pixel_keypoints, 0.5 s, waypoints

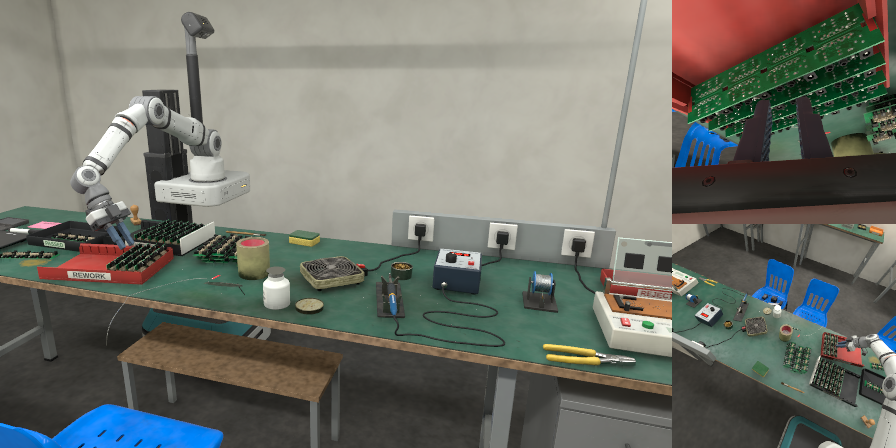R -635 58 1453, 52 85 5, 49 -34 80, 20. Base. Camera 569, 0 -95 -30

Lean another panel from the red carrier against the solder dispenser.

R282466510287525518301519507
